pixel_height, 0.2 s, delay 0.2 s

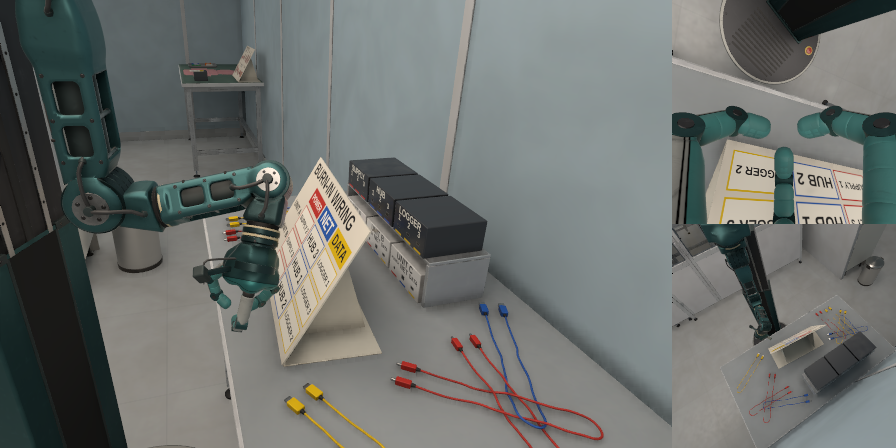R -158 489 660, -32 94 14, -14 -20 97, 28, tips 0 -22 136, 19 11 137, -19 11 137. Base. Camera 596, 1 42 91, 100 -3 0

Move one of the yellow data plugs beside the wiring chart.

R235312107500500500501t500500500i500500500m500500500 B505500385
